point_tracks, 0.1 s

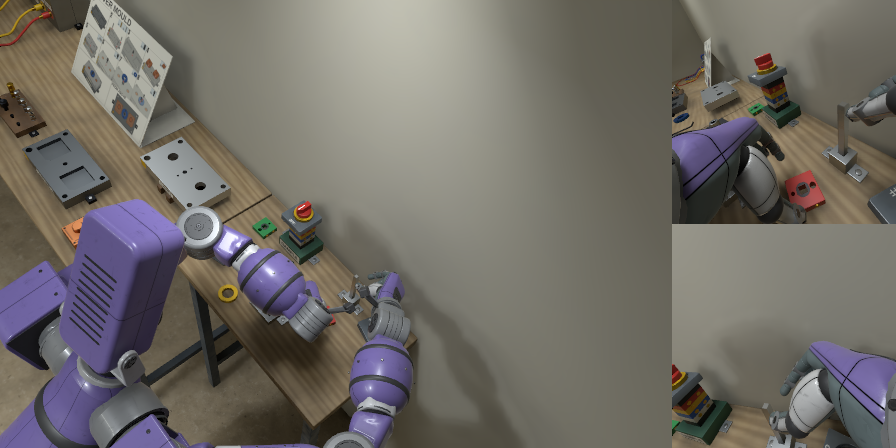R 70 135 1378, -55 -5 83, 74 -49 46, 13, tips 15 27 124, 15 67 125, 7 44 74, -10 41 66. L -41 203 1409, 19 49 85, 38 76 -52, 42, tips 16 -8 125, 15 -86 126, 6 -44 74, -10 -40 66. Base. Camera 1310, 9 -60 -80
0: (397.8, 288.1, 1.278)
1: (360.0, 284.4, 1.370)
2: (370.1, 277.0, 1.385)
3: (0.015, 0.027, 0.124)
4: (0.015, 0.067, 0.125)
5: (0.007, 0.044, 0.074)
6: (-0.010, 0.041, 0.066)
10: (306.2, 288.0, 1.307)
11: (322.6, 319.0, 1.393)
12: (313.0, 297.2, 1.425)
13: (0.016, -0.008, 0.125)
14: (0.015, -0.086, 0.126)
15: (0.006, -0.044, 0.074)
16: (-0.010, -0.040, 0.066)
base: (0.000, 0.000, 0.000)

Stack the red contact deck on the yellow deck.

0: (397.8, 288.1, 1.278)
1: (360.0, 284.5, 1.370)
2: (370.1, 277.0, 1.386)
4: (0.015, 0.066, 0.125)
5: (0.006, 0.044, 0.074)
6: (-0.010, 0.041, 0.067)
10: (306.4, 288.8, 1.311)
11: (322.7, 319.7, 1.397)
12: (313.1, 298.0, 1.429)
15: (0.006, -0.044, 0.073)
